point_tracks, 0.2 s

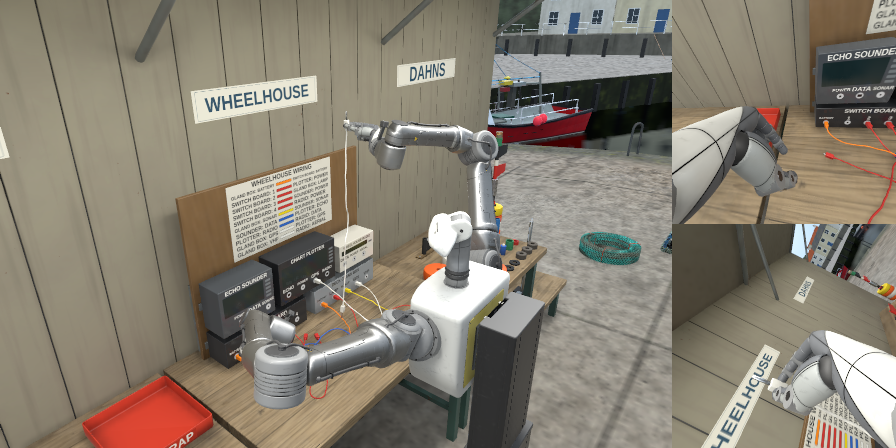R 45 -329 1575, -86 -35 37, 48 -34 81, 1, tips 16 38 134, 18 62 135, 7 49 68, -11 47 61. L -222 408 1426, 14 68 72, 96 7 -26, 16, tips 15 -28 134, 16 -74 136, 6 -47 80, -11 -43 71. Base. Camera 1168, -3 -92 -38
0: (380.5, 134.7, 1.531)
1: (346.9, 125.1, 1.566)
2: (349.8, 124.0, 1.584)
3: (0.016, 0.038, 0.134)
4: (0.018, 0.062, 0.135)
5: (0.007, 0.049, 0.068)
6: (-0.011, 0.047, 0.061)
10: (250.8, 337.7, 1.339)
11: (267.0, 358.6, 1.421)
12: (256.0, 356.8, 1.430)
13: (0.015, -0.028, 0.134)
14: (0.016, -0.074, 0.136)
15: (0.006, -0.047, 0.080)
16: (-0.011, -0.043, 0.071)
base: (0.000, 0.000, 0.000)

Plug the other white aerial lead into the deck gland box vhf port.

0: (380.5, 134.7, 1.531)
1: (346.9, 125.0, 1.567)
2: (349.7, 124.0, 1.583)
3: (0.020, 0.076, 0.115)
4: (0.025, 0.026, 0.114)
5: (0.007, 0.049, 0.069)
6: (-0.011, 0.046, 0.061)
10: (250.8, 337.7, 1.339)
11: (267.0, 358.5, 1.421)
12: (256.1, 356.8, 1.430)
14: (0.016, -0.074, 0.135)
